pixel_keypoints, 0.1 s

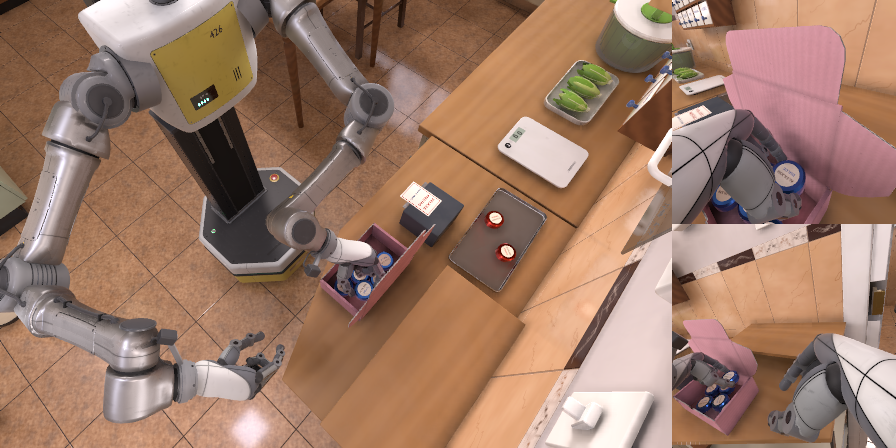R -130 232 696, 40 -29 87, 85 48 -23, 16, tips 15 28 134, 17 73 135, 7 47 80, -11 43 71. L 65 147 825, 18 79 58, -95 30 -11, 27, tips 14 -20 134, 16 -78 135, 7 -48 68, -11 -46 60. Base. Camera 896, -1 -43 -90

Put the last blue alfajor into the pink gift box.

R391740500424669501441686499t500500501i500500500m500500500r500500500 L521542529522603527534596525t499489498i501511498m500500500r500501501 B500500500
